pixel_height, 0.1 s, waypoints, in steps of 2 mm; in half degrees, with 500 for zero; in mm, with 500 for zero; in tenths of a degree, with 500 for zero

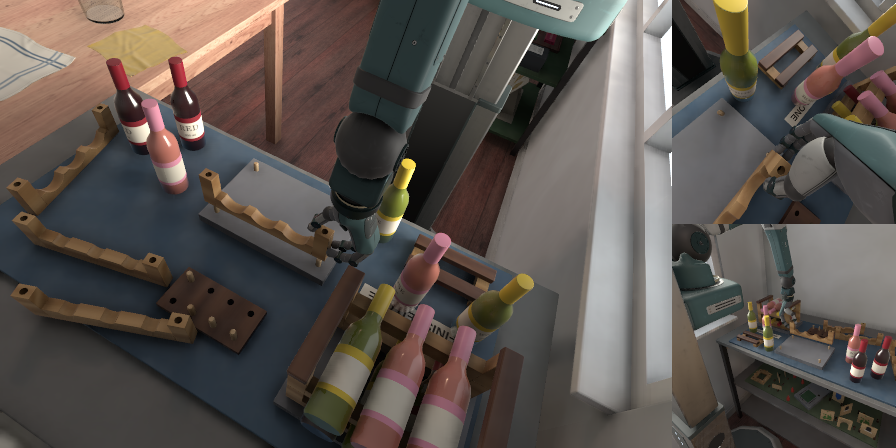R 51 505 335, -53 80 28, 71 60 -37, 35, tips 15 21 125, 24 71 126, 6 71 125. Base. Camera 1427, 11 81 58, 99 -13 0

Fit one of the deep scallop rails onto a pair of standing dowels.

R325238459500501500485t500502499i500498500m500499500 B500500500
